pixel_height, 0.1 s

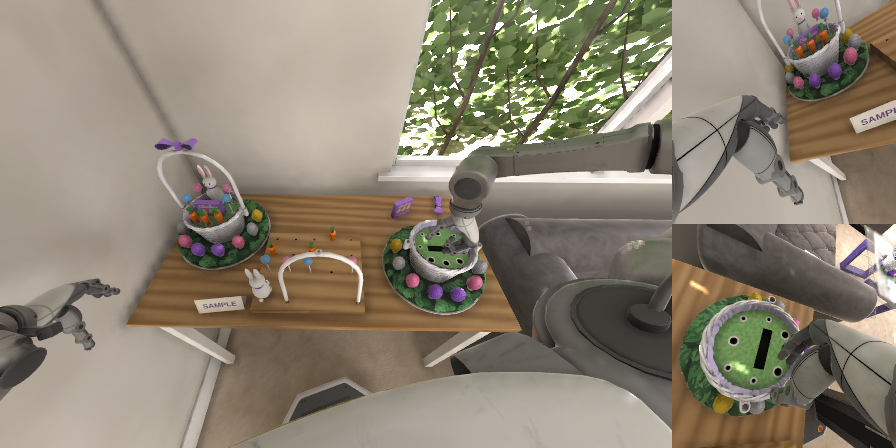R 296 526 390, -40 90 17, 82 44 -36, 46, tips 13 19 134, 26 82 135, 7 82 135, -11 43 71. L -543 537 186, 0 100 0, 30 0 -96, 104, tips 9 10 133, 25 -112 135, 6 -113 135, -11 -113 131. Base. Head -17 49. Camera 722, 0 75 66, 100 0 0

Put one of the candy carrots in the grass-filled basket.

R414239191497482491500t500499500i500500500m500500500 L101315185500500500500 B500500500 E501500
